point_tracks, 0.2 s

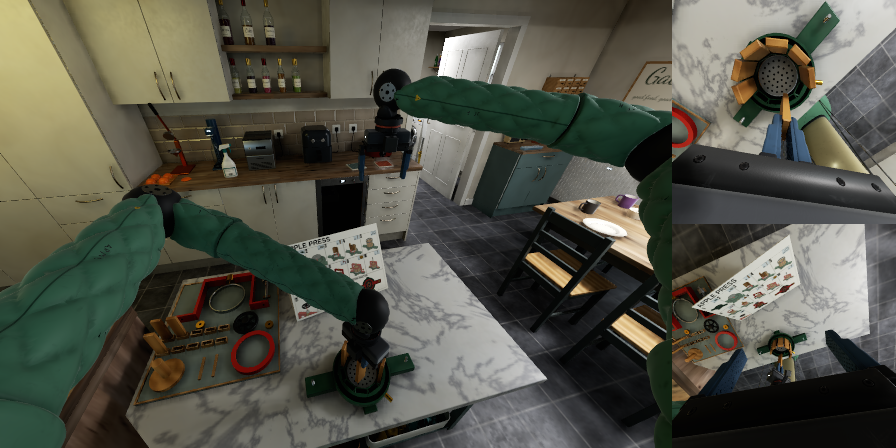R 132 -140 658, 0 83 56, 99 -6 8, 110. L 68 353 600, 1 83 56, 66 42 -62, 9. Base. Camera 827, 0 -83 -56
0: (386.5, 129.6, 0.590)
1: (358.8, 174.9, 0.652)
2: (403.4, 173.0, 0.663)
10: (364.2, 333.0, 0.532)
11: (365.2, 363.1, 0.591)
12: (357.2, 354.4, 0.609)
base: (0.000, 0.000, 0.000)

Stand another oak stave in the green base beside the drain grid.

0: (386.8, 129.8, 0.590)
1: (359.1, 175.1, 0.652)
2: (403.7, 173.2, 0.663)
10: (379.5, 337.8, 0.529)
11: (377.2, 366.4, 0.590)
12: (372.1, 359.4, 0.604)
